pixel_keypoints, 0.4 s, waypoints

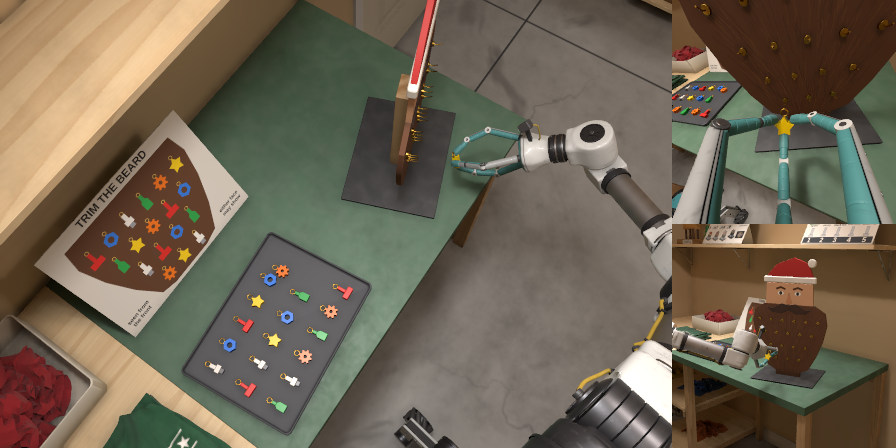R 276 -143 1437, -86 6 50, 43 -44 79, 23, tips 0 -16 199, 15 9 199, -17 10 199. Base. Camera 1415, -3 -38 -93

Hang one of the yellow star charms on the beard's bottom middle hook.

R675368502621369506625361497t500508498i488496496m515492495 B500500500
